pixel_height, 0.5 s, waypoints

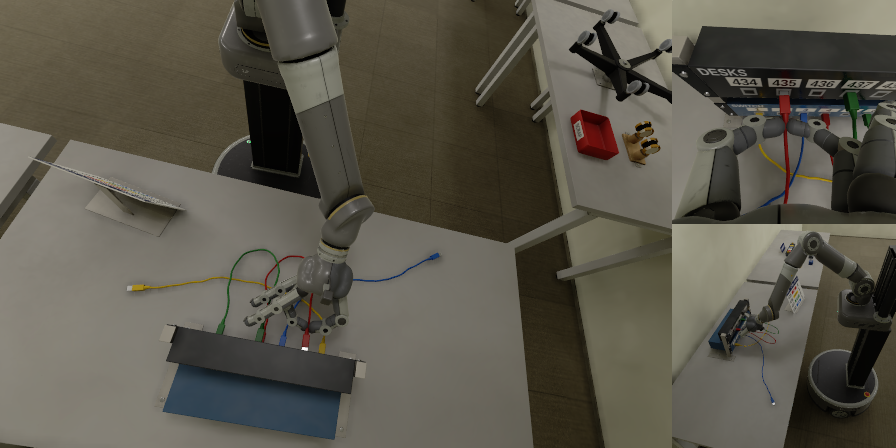R 63 679 57, -16 68 -72, -98 -1 21, 1, tips 0 -11 159, 30 121 161, 0 13 161, -30 125 157. Base. Camera 820, 16 90 41, 98 -18 0

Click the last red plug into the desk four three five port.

R307331141500500500499t500502497i500500500m500492497r500495503 B500500500
